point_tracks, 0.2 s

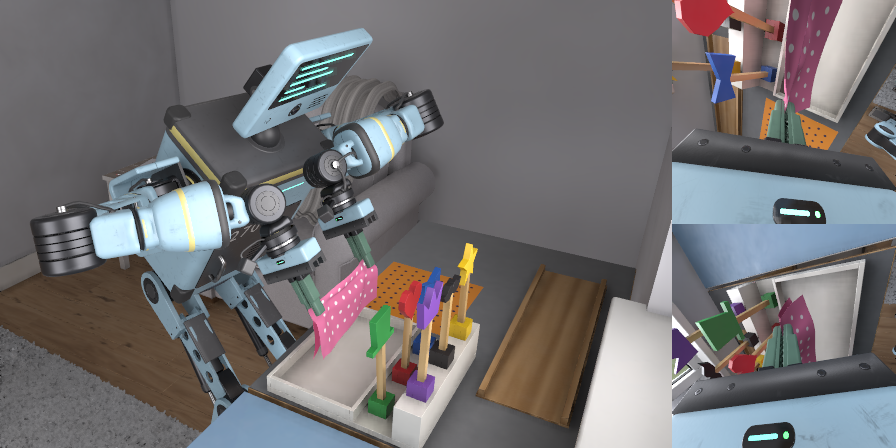R -37 150 1059, 44 88 17, -76 26 60, 2. L 63 78 1222, 41 91 12, -74 26 62, 2. Base. Camera 774, 1 -91 -42
0: (283.8, 248.4, 1.038)
1: (319.0, 306.3, 1.052)
2: (309.9, 308.5, 1.066)
10: (341.7, 207.8, 1.208)
11: (361.4, 262.1, 1.228)
12: (369.7, 259.7, 1.215)
base: (0.000, 0.000, 0.000)

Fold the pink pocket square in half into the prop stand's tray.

0: (284.0, 248.4, 1.038)
1: (318.7, 306.4, 1.053)
2: (310.4, 308.4, 1.065)
10: (341.7, 207.8, 1.208)
11: (361.3, 262.1, 1.228)
12: (369.8, 259.7, 1.215)
